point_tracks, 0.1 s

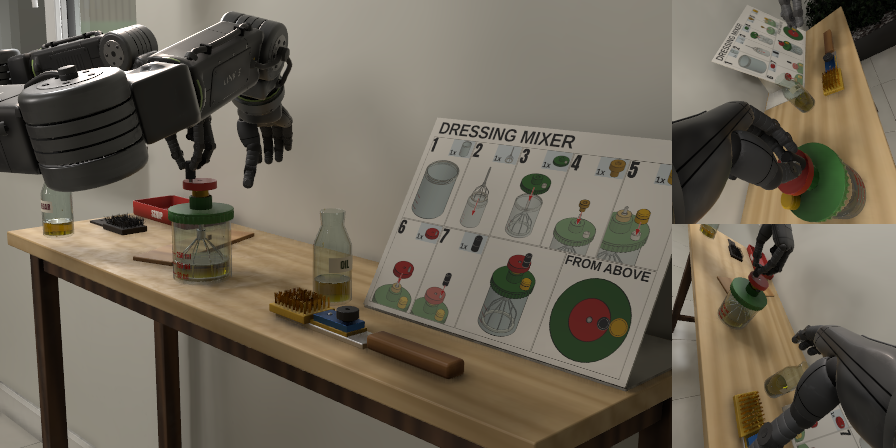R -104 -64 1179, 0 95 30, 5 -30 95, 81, tips 13 -25 94, 17 104 95, 3 104 96, -11 105 93, -24 99 76. L -228 -96 1416, 4 98 21, -95 -3 31, 9, tips 13 -28 104, 20 -49 105, 5 -50 105, -9 -36 47, -18 -35 43. Base. Camera 394, 1 -98 -21
0: (251.9, 81.0, 1.143)
1: (249.2, 183.8, 1.131)
2: (259.6, 164.4, 1.227)
3: (0.013, -0.025, 0.094)
4: (0.017, 0.104, 0.095)
5: (0.003, 0.104, 0.096)
6: (-0.011, 0.105, 0.093)
7: (-0.024, 0.099, 0.076)
10: (182.6, 83.5, 1.391)
11: (180.1, 161.2, 1.421)
12: (196.9, 161.3, 1.412)
13: (0.013, -0.028, 0.104)
14: (0.020, -0.049, 0.105)
15: (0.005, -0.050, 0.105)
16: (-0.009, -0.036, 0.047)
17: (-0.018, -0.035, 0.043)
base: (0.000, 0.000, 0.000)

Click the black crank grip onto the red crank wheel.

4: (0.018, 0.104, 0.095)
7: (-0.024, 0.100, 0.075)
10: (182.4, 87.9, 1.392)
11: (182.6, 165.5, 1.421)
12: (194.1, 165.6, 1.414)
13: (0.013, -0.044, 0.099)
14: (0.019, -0.042, 0.102)
15: (0.005, -0.043, 0.102)
